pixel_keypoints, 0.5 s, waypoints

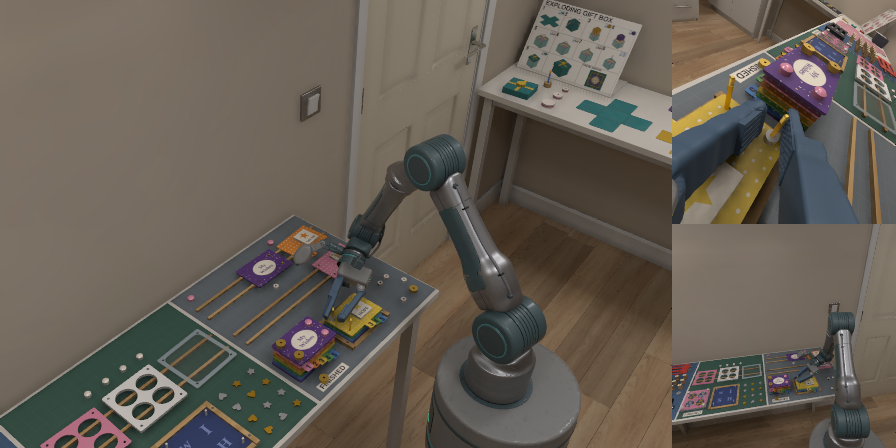R -16 228 1828, -38 83 -40, -93 -35 13, 20. Base. Camera 2148, 4 -79 -61

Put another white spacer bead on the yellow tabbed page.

R527536498516601499502591499 B500500500
